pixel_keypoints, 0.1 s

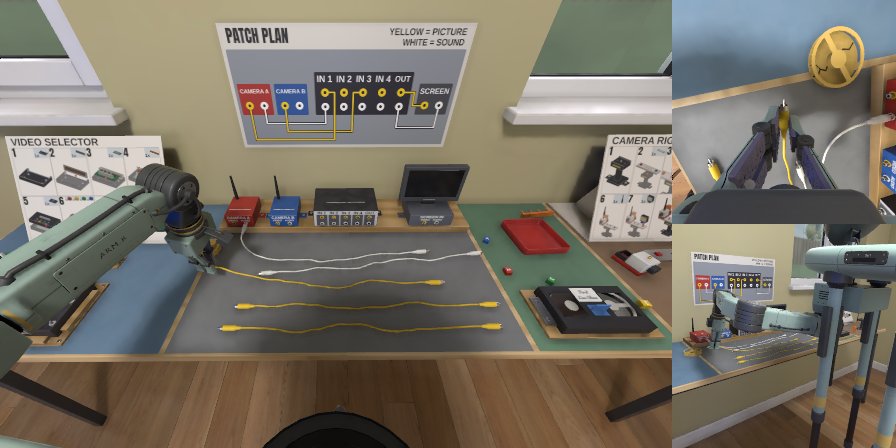R -307 94 631, -11 63 77, 19 -74 64, 11. Base. Head 0 41. Camera 551, 0 -76 -66

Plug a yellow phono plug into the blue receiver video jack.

R364506490374551508379541495 B500500500
